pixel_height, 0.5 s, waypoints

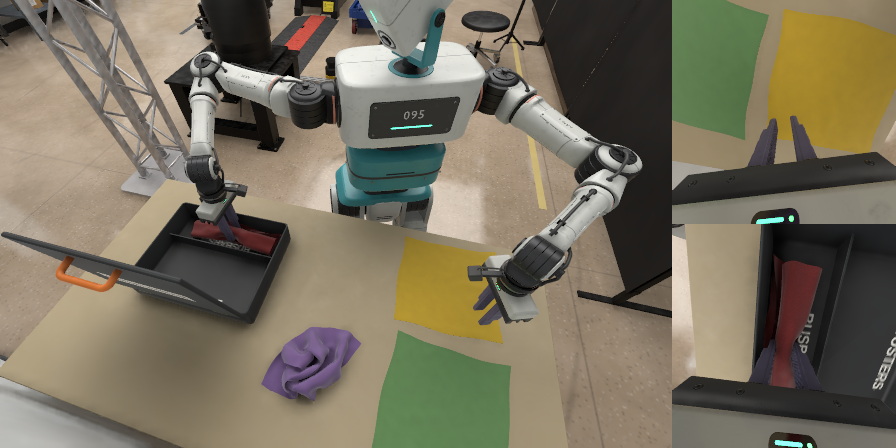R -336 751 551, 0 100 0, -28 0 -96, 29. L 337 710 268, 0 100 0, -8 0 100, 25. Base. Camera 780, -2 79 61, 100 2 0

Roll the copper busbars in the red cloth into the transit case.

R232231030500500500491 L482313070500500500501 B500500500
